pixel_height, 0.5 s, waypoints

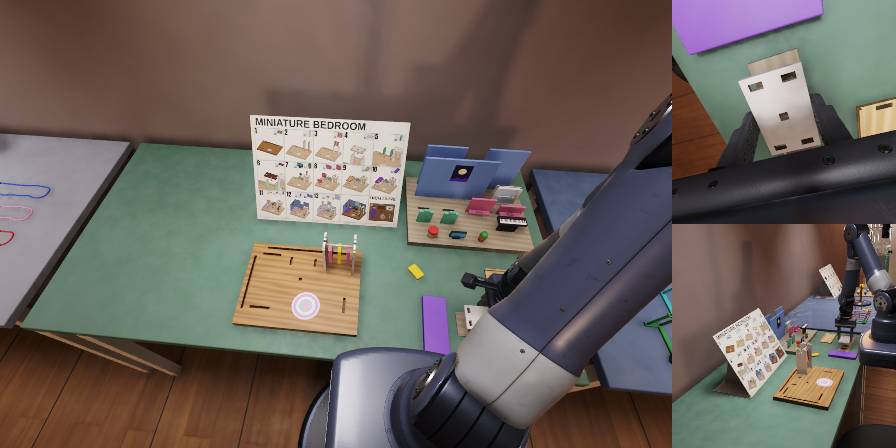R 347 728 241, 0 100 0, 9 0 100, 55. Base. Head 5 55. Camera 787, 0 82 57, 100 0 0

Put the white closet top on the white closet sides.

R434275159500500500490 B500500500
